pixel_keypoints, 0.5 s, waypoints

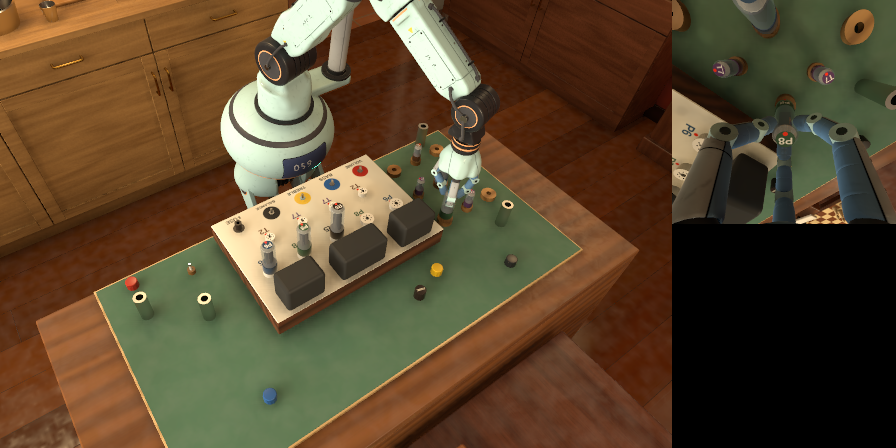R 268 -69 1234, -3 64 77, 71 56 -43, 22, tips 0 -18 145, 17 10 146, -17 10 145. Base. Camera 999, 3 -64 -77

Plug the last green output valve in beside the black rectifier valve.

R597364445578421447599432451t500530480i461477466m537478468 B500500500
